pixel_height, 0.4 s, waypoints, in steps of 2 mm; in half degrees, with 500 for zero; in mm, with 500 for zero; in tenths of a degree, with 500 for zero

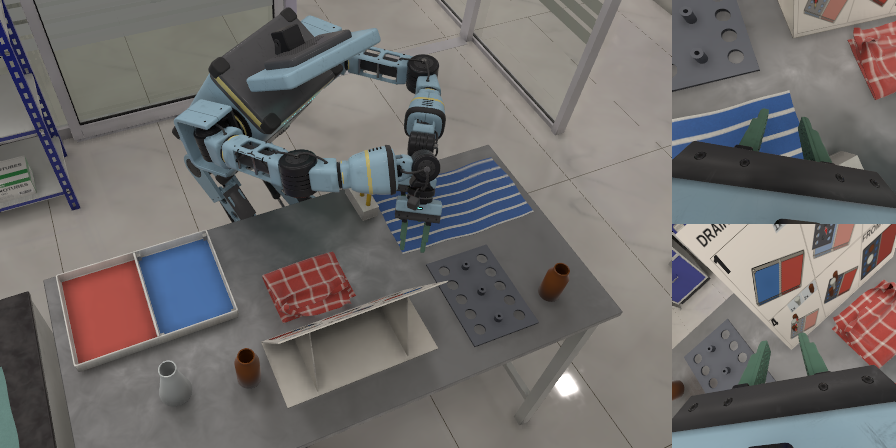R 244 1304 958, -7 82 -57, -99 0 13, 40. L 270 1428 1156, -8 81 -58, -99 0 13, 43. Base. Camera 2361, 3 79 62, 100 -4 0

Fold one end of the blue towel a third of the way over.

R412246528500500500501 L410216466501501499500 B533519558
